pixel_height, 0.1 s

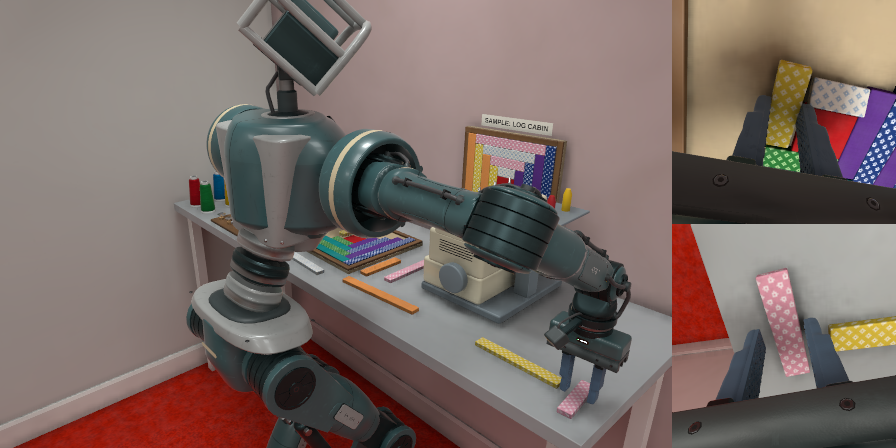R 391 582 702, 0 100 1, -69 0 72, 34. L 27 569 1432, 6 100 3, 62 -1 -79, 23. Base. Camera 610, -1 36 93, 100 3 0

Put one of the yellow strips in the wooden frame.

R578392017500500500500 L348228036499500501477 B500500500
